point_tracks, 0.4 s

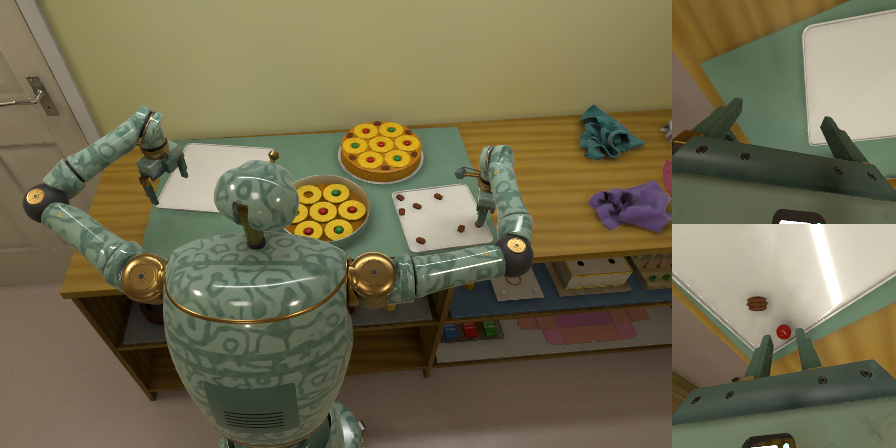R 418 -21 1379, 2 68 73, 27 -71 65, 32. L -461 -104 1325, 1 67 74, 48 -66 58, 110. Base. Camera 1078, -2 -67 -75
0: (488.8, 185.1, 1.291)
1: (479.3, 222.3, 1.362)
2: (480.7, 209.6, 1.396)
10: (156.0, 151.8, 1.235)
11: (184.2, 171.6, 1.362)
12: (152.0, 200.3, 1.287)
base: (0.000, 0.000, 0.000)

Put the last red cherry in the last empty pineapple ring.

0: (487.5, 189.0, 1.303)
1: (478.3, 225.1, 1.375)
2: (479.6, 213.6, 1.406)
10: (156.0, 151.8, 1.235)
11: (184.2, 171.6, 1.363)
12: (152.1, 200.3, 1.287)
